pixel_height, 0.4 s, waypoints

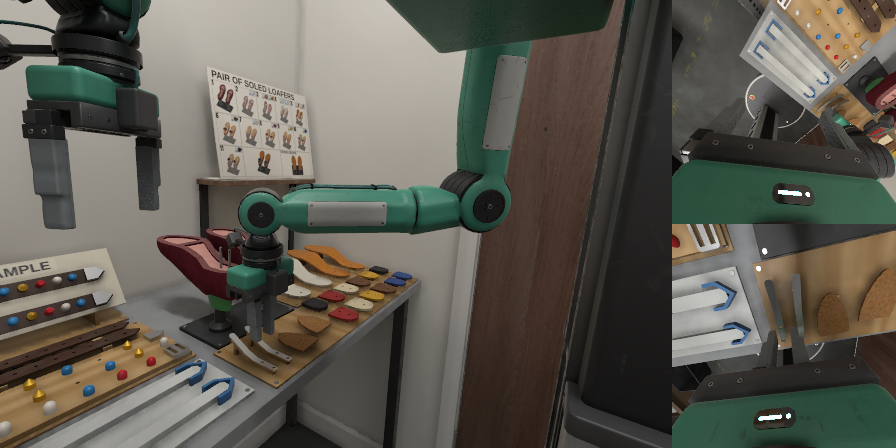R -115 287 529, 1 100 1, 56 -1 83, 20. L -227 52 336, 0 100 0, 7 0 100, 110. Base. Camera 353, 1 18 98, 100 -5 0

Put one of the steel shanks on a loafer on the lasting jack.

R259336057499501501500 L112205301500501500500 B500500500
